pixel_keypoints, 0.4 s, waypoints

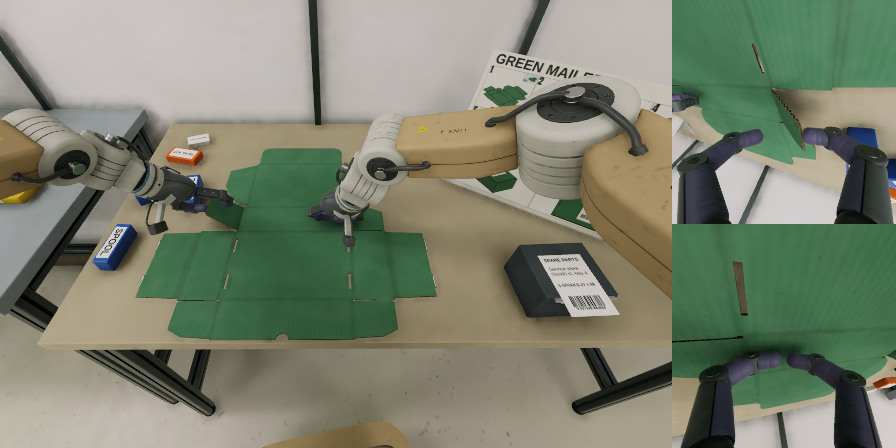R -11 -10 709, -25 26 93, -97 -6 -24, 5, tips 0 -11 130, 0 10 131. L -251 -34 667, 42 25 88, -91 12 40, 40, tips 0 27 129, 0 -30 131. Base. Head -10 49. Camera 1335, 0 -66 -76

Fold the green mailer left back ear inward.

R510473517503499516486497511t500485510i500500500 L343460539367490536393487553t500503501i500500499 B500500500
